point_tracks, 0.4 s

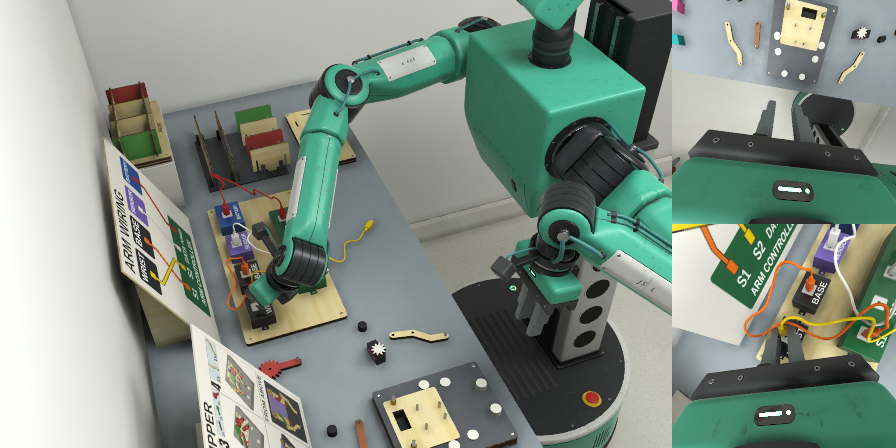R -155 135 1451, -46 32 83, 61 -56 56, 11. L 296 147 1131, -7 76 64, -30 -63 71, 25. Base. Camera 1143, -6 -74 -67
0: (280.1, 275.3, 1.352)
1: (250.6, 296.4, 1.443)
2: (261.1, 286.7, 1.460)
10: (548.5, 261.6, 1.054)
11: (521.0, 308.4, 1.147)
12: (535.4, 329.6, 1.115)
base: (0.000, 0.000, 0.000)

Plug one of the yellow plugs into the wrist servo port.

0: (280.4, 280.0, 1.360)
1: (252.8, 299.1, 1.453)
2: (259.6, 292.8, 1.464)
10: (548.2, 261.7, 1.054)
11: (520.8, 308.4, 1.147)
12: (535.2, 329.6, 1.115)
